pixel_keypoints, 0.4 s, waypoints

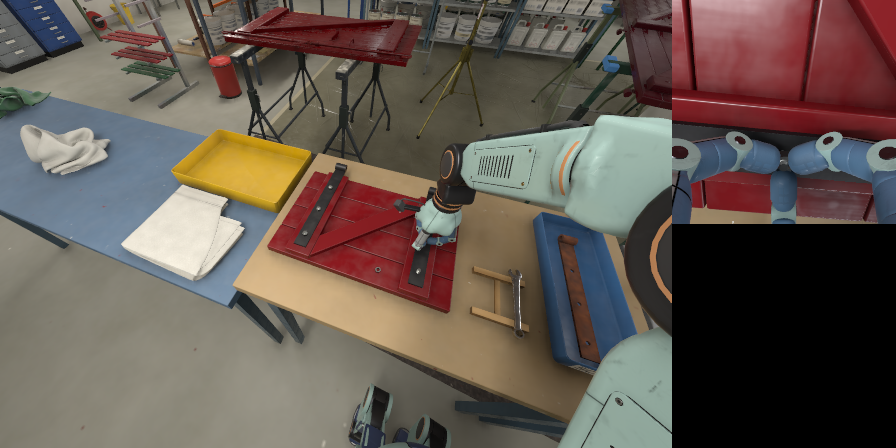R 230 45 625, -1 59 81, 71 -56 42, 8, tips 0 -12 132, 10 7 132, -10 6 133. Base. Camera 582, 0 -58 -81

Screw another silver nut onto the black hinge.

R603481500583524510591525490t500507495i492493493m510493492 B500500500
